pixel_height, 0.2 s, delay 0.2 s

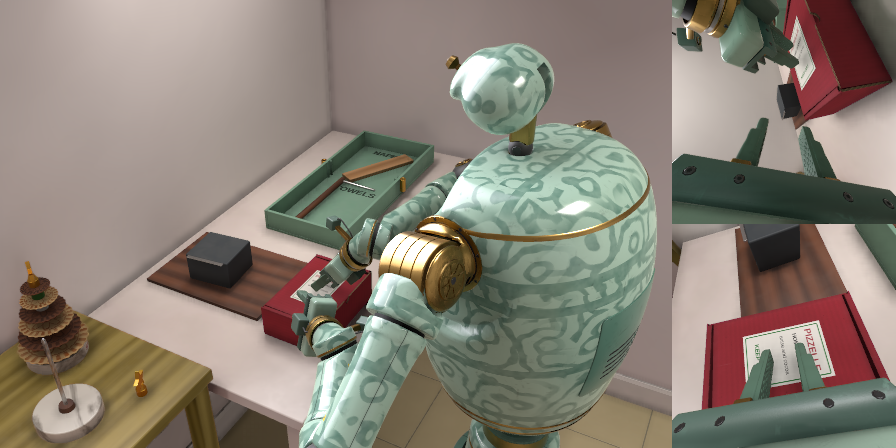R -72 947 1255, -57 74 35, 51 -1 86, 29. L -109 896 1103, -38 24 89, -23 91 -34, 40. Base. Camera 1048, -2 54 84, 100 4 0

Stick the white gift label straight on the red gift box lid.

R321282094500500500548 L300306152 B500500500
